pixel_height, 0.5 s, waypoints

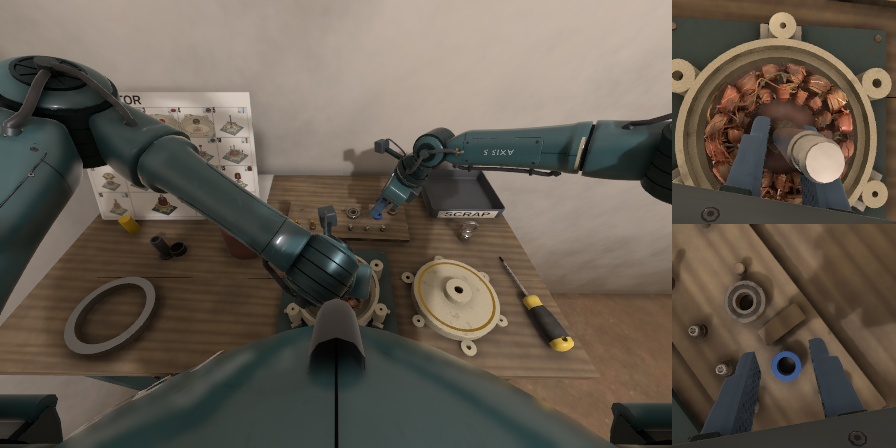R 106 442 449, -37 91 19, 46 0 89, 38. L 2 416 229, 8 90 44, 98 1 -19, 23. Base. Head 0 49. Camera 490, 0 75 66, 100 0 0

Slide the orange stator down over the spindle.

R377205049500501500500 L336279072498500500515 B500500500
